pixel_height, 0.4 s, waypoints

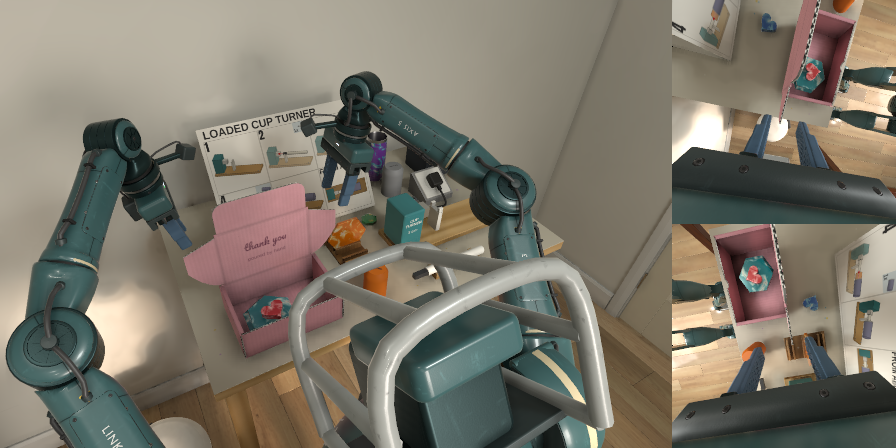R 1 516 726, -22 97 -9, -50 -3 87, 57. L -277 520 594, 23 97 11, 46 -1 -89, 35. Base. Camera 756, 0 64 77, 100 0 0

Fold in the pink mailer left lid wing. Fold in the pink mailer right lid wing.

R333187239496505499500 L180234236500500500500
